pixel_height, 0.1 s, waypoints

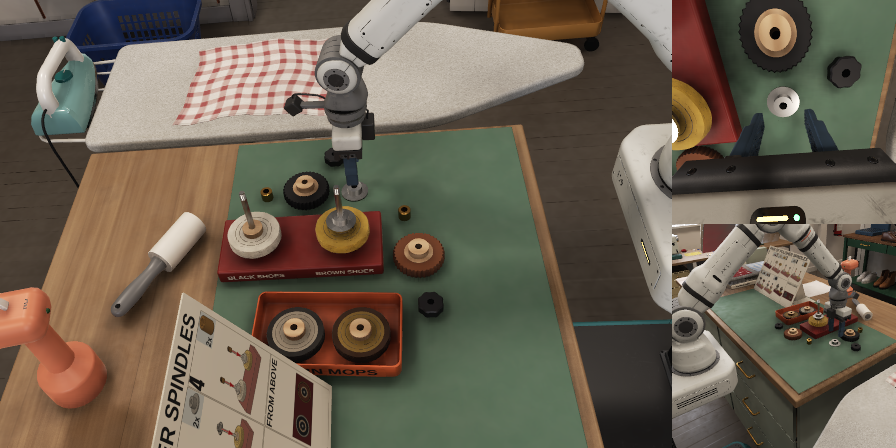R -57 830 835, -1 100 1, 3 -1 100, 48. Base. Camera 903, -8 76 65, 99 10 0

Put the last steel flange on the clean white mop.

R354183031499499500500 B499500500
